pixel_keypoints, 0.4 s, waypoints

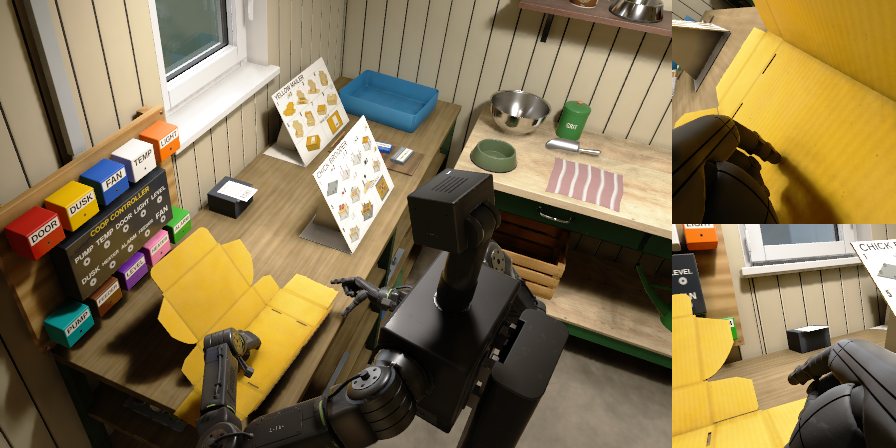R 9 202 1520, -89 43 18, -31 -84 44, 61, tips 13 -11 103, 13 89 104, 5 37 63, -9 34 56, -18 33 50. L -233 350 1432, -22 68 70, -53 52 -67, 58, tips 15 10 103, 12 -86 105, 5 -37 63, -9 -34 56, -18 -33 50. Base. Camera 1210, 6 -77 -64

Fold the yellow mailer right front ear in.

R540585504506629505498594503t500501501i500500500m500500500r500500500l500500500 L415667504403716507417691500t496493502i506510503m500499500r500501500l500500500 B501501500
